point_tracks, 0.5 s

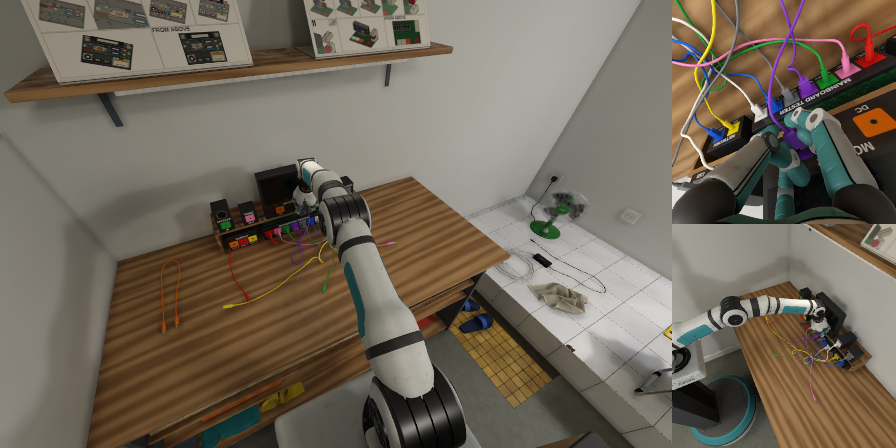R -128 -59 1122, -11 53 84, -52 -75 41, 40, tips 0 28 100, 14 -5 146, 16 19 146, -15 27 148, -14 -4 147. Base. Camera 866, 0 -73 -68
0: (305.5, 191.5, 1.021)
1: (308.4, 214.4, 1.110)
2: (301.9, 204.2, 1.134)
3: (0.000, 0.028, 0.100)
4: (0.014, -0.005, 0.146)
5: (0.016, 0.019, 0.146)
6: (-0.015, 0.027, 0.148)
7: (-0.014, -0.004, 0.147)
base: (0.000, 0.000, 0.000)

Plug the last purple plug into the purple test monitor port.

0: (305.4, 191.4, 1.015)
1: (308.8, 214.7, 1.103)
2: (301.6, 204.2, 1.129)
5: (-0.003, 0.024, 0.145)
6: (-0.005, 0.035, 0.146)
